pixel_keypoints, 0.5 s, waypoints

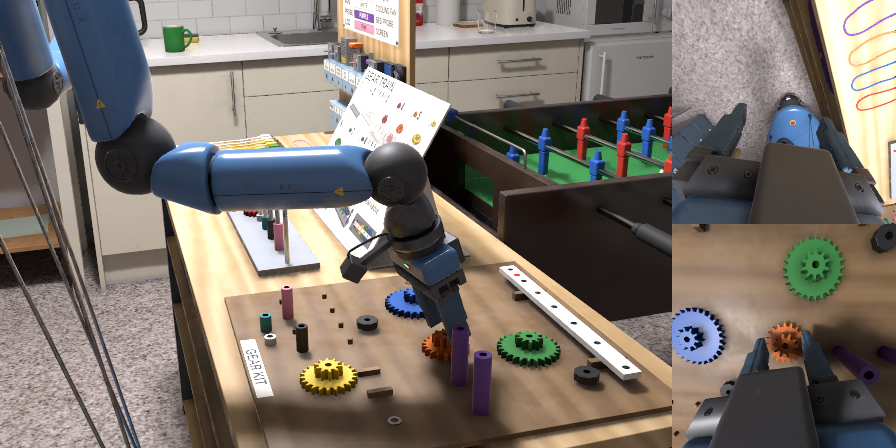R 142 128 1049, 33 83 45, 41 30 -86, 45. L -507 -230 1785, 3 94 34, 95 8 -31, 94. Base. Camera 524, -3 -94 -34

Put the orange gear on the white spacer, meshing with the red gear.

R581545504603651487613664520 L263260500 B500500500
